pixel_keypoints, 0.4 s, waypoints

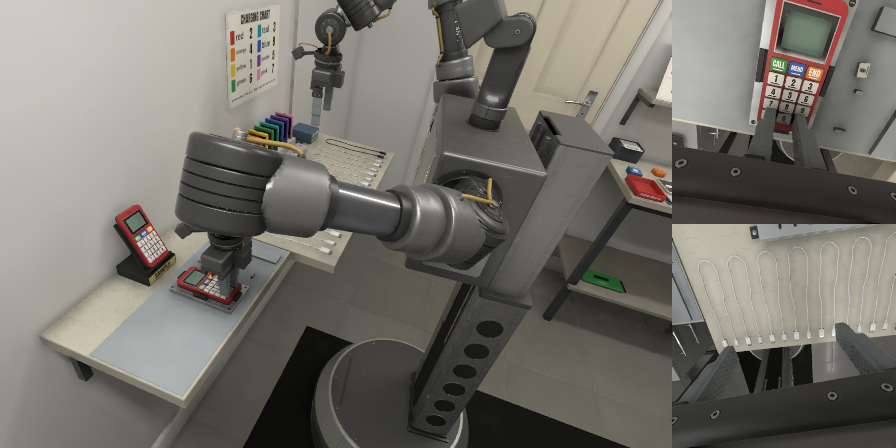R -38 -296 1015, -14 80 59, 23 -55 80, 110. L -225 130 802, -14 80 59, 32 -53 79, 20. Base. Camera 645, 14 -80 -59

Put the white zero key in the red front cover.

R490264500 L392522500399577503388598497 B500500500
